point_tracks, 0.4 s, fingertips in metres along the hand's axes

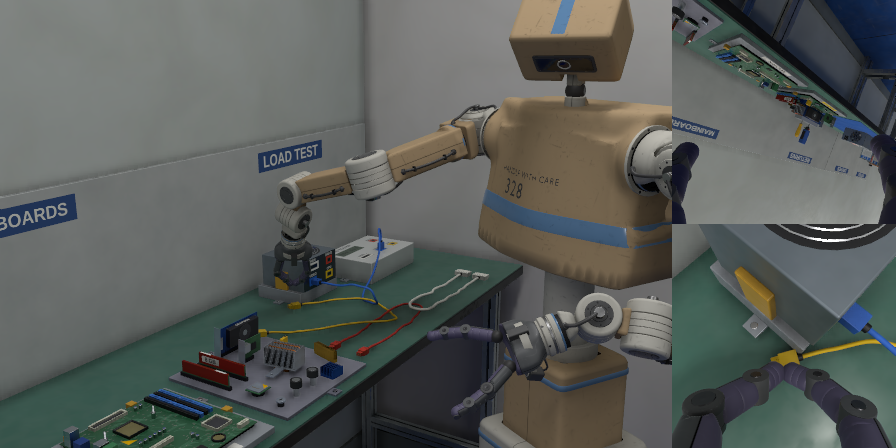R -109 146 1887, -5 71 70, 99 -4 10, 0, tips 0 -7 146, 0 6 147. L 170 224 1128, -93 35 12, 14 63 -77, 126, tips 0 75 146, 0 -74 147. Base. Camera 689, -2 -97 -25
0: (292.3, 248.0, 1.803)
1: (288.1, 280.5, 1.886)
2: (296.0, 280.1, 1.888)
3 thumb: (0.000, -0.007, 0.146)
4 index: (0.000, 0.006, 0.147)
10: (522.1, 343.5, 1.114)
11: (459.5, 409.0, 1.072)
12: (435.0, 334.2, 1.184)
13 thumb: (0.000, 0.075, 0.146)
14 index: (0.000, -0.074, 0.147)
base: (0.000, 0.000, 0.000)

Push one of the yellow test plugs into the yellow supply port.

0: (293.6, 250.6, 1.804)
1: (289.9, 283.1, 1.888)
2: (297.8, 282.8, 1.889)
3 thumb: (0.000, -0.005, 0.144)
4 index: (0.000, 0.002, 0.145)
